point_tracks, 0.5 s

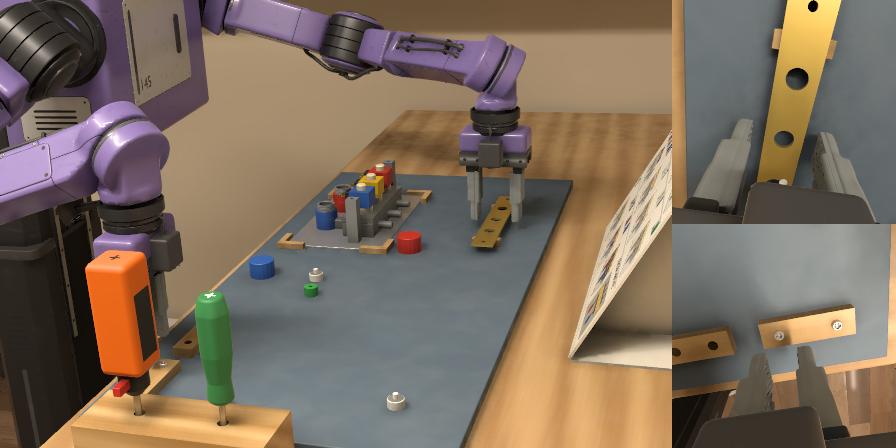R -205 117 1176, 7 94 34, -32 34 -88, 22. L 232 -20 1556, 6 94 34, -94 -5 33, 48. Base. Camera 558, -7 -94 -34
0: (133.3, 226.7, 1.136)
1: (156.4, 321.6, 1.195)
2: (138.1, 337.9, 1.158)
10: (494.3, 129.3, 1.515)
11: (472.3, 208.4, 1.567)
12: (518.8, 210.7, 1.545)
base: (0.000, 0.000, 0.000)

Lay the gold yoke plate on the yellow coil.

0: (133.2, 226.6, 1.136)
1: (156.3, 321.5, 1.195)
2: (138.1, 337.7, 1.158)
10: (494.4, 133.3, 1.516)
11: (488.7, 213.0, 1.560)
12: (502.4, 213.7, 1.554)
